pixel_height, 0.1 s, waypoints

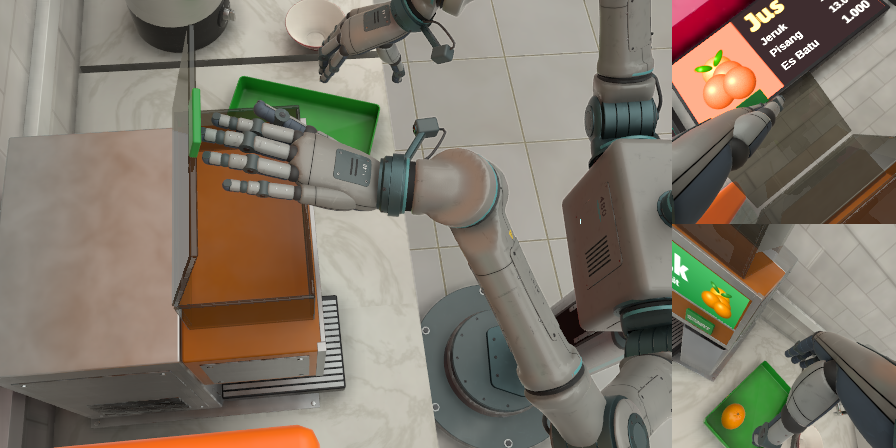R 72 838 605, 0 100 0, -100 0 0, 93, tips 15 -10 122, 21 103 119, 4 105 123, -13 105 119, -28 101 98. L -54 648 331, -75 66 8, 65 75 -8, 27, tips 56 -104 74, 27 -140 92, 5 -151 95, -17 -141 92, -40 -120 81. Camera 1252, 4 92 39, 100 -4 0

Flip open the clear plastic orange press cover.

R359075413500500500500 L177178604501500504499t500500500i500500500m499502502r499500500l500500500
